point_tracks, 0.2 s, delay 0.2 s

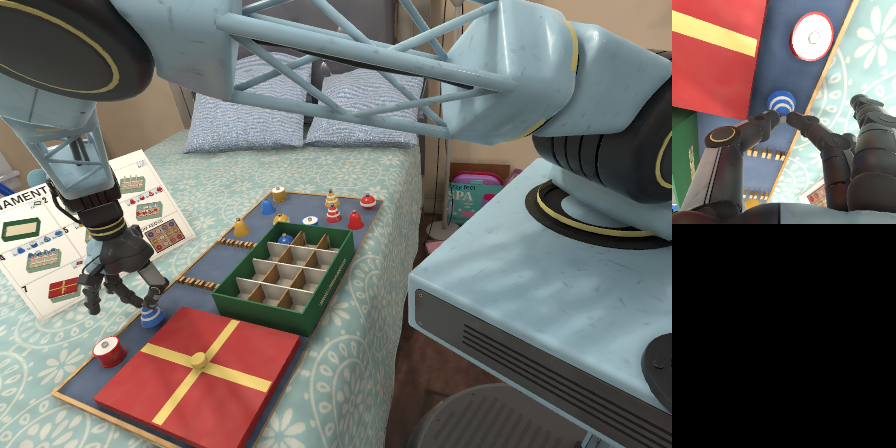R -415 163 752, 4 84 55, -99 -3 13, 6, tips 0 -17 175, 30 95 176, 0 12 178, -30 99 175. Base. Camera 570, -12 -84 -54
0: (120.6, 254.7, 0.687)
1: (147.4, 299.1, 0.750)
2: (136.1, 298.3, 0.754)
3: (0.000, -0.017, 0.175)
4: (0.030, 0.095, 0.176)
5: (0.000, 0.012, 0.178)
6: (-0.030, 0.099, 0.175)
base: (0.000, 0.000, 0.000)

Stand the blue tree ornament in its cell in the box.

0: (109.4, 234.0, 0.661)
1: (136.7, 281.7, 0.725)
2: (127.6, 281.5, 0.727)
3: (0.000, -0.012, 0.173)
5: (0.000, 0.005, 0.175)
6: (-0.030, 0.096, 0.175)
